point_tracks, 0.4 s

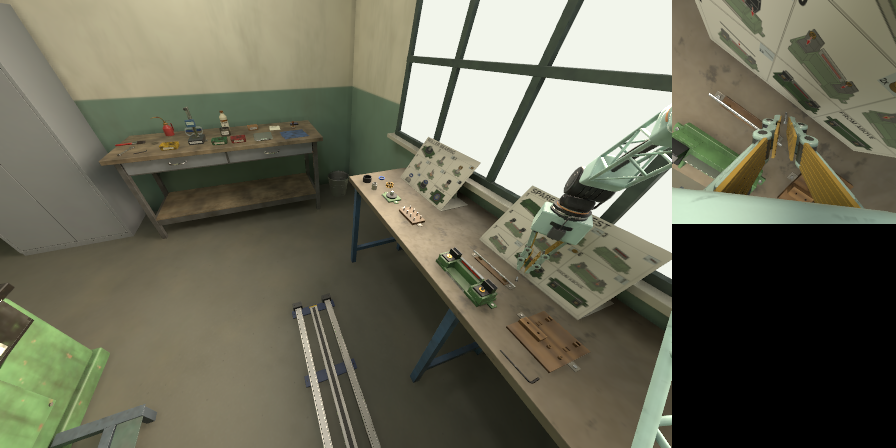R 713 155 841, -2 79 61, 75 42 -51, 13. Base. Camera 728, 0 -78 -63
0: (544.0, 240.5, 0.767)
1: (519.7, 261.9, 0.849)
2: (530.2, 266.5, 0.832)
base: (0.000, 0.000, 0.000)

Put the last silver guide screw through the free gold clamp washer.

0: (544.1, 241.8, 0.775)
1: (520.5, 262.6, 0.859)
2: (531.0, 267.0, 0.842)
